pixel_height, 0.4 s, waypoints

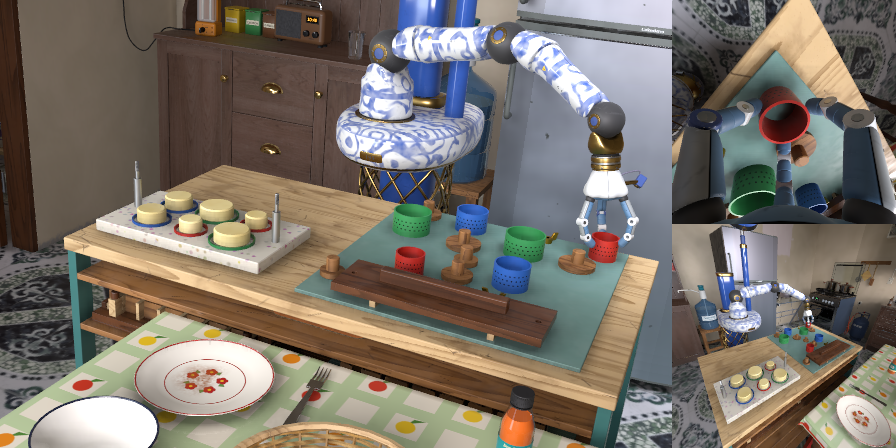R 609 646 1595, 11 98 -19, -18 -17 -97, 55, tips 0 -36 146, 31 18 146, -30 17 147. Base. Camera 698, 2 38 93, 100 -6 0

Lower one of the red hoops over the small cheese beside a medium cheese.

R603231067500501501483t500518494i478487491m521487491 B500500500
